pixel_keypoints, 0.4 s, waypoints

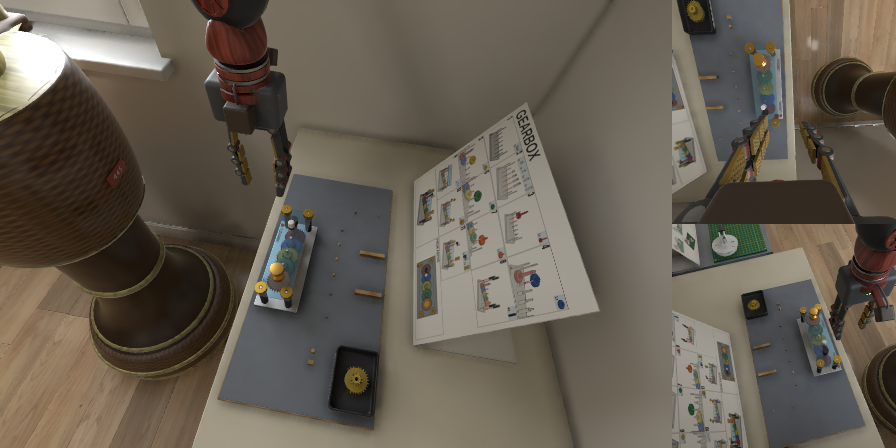R -123 -81 535, -6 57 82, -99 -17 4, 51. Base. Camera 606, 6 -57 -82

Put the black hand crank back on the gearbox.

R400326484442426486385411487 B501500500
